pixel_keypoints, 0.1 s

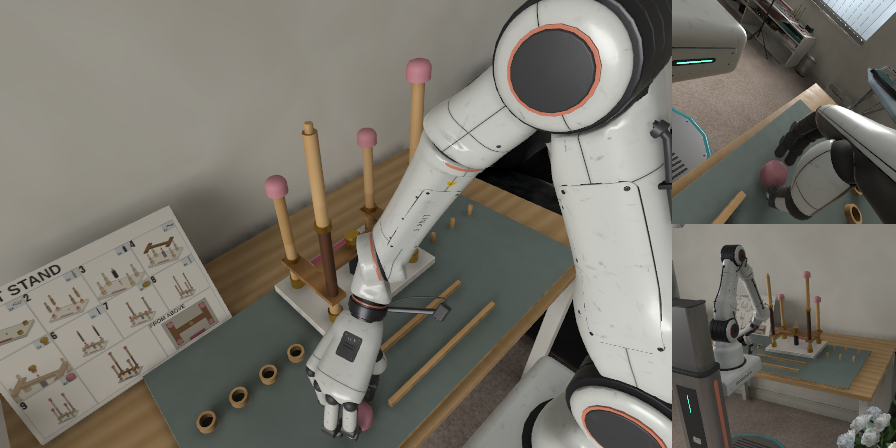R 42 332 737, 9 76 64, -54 58 -61, 43, tips 21 34 177, 34 99 178, 9 97 178, -14 57 94, -30 55 85. Base. Camera 781, -9 -76 -65

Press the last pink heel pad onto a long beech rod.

R519725507530757504514796511t500504500i500496500m500495500r500501500l500500500 B500500500
